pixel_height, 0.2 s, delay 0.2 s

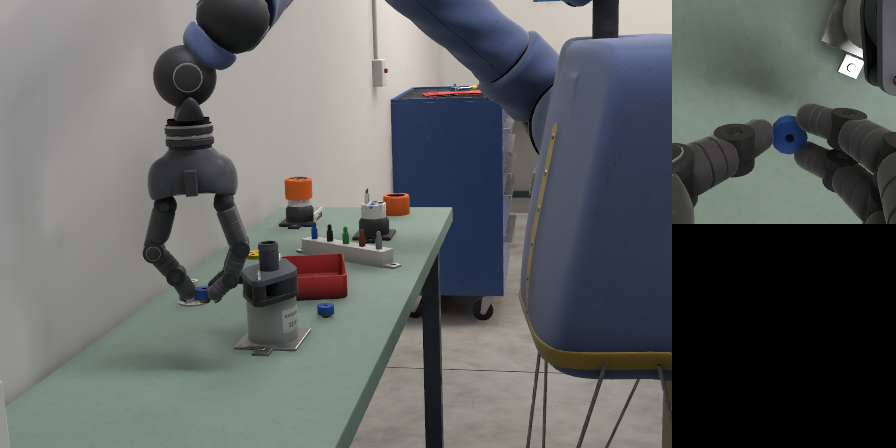R -187 321 1200, 0 100 -1, 100 0 10, 14, tips 0 -18 176, 15 18 177, -15 19 177. Base. Camera 435, -1 20 98, 100 4 0

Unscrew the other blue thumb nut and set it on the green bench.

R190343037500511501486t500511495i500492497m500490496 B500500500
